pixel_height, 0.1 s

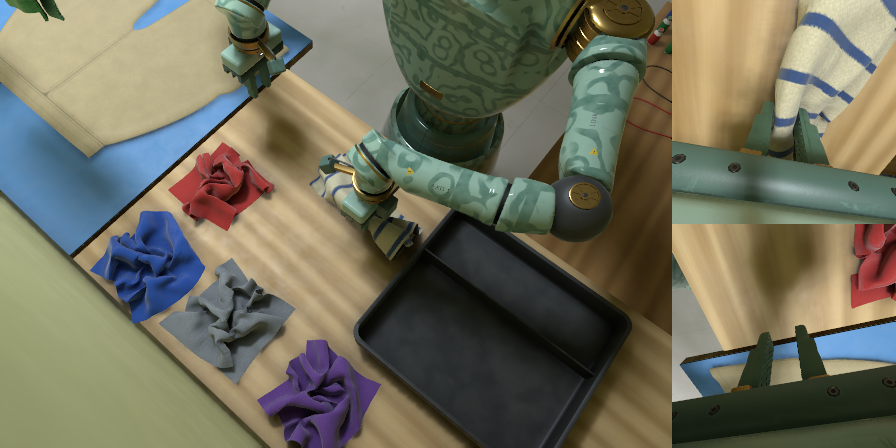R -140 831 671, 0 100 0, -64 0 -76, 25. L 73 892 412, 1 100 -1, 65 0 76, 23. Base. Camera 933, 1 91 41, 100 -1 0

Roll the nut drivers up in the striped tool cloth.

R258085102 L368219037500500500495 B500500500
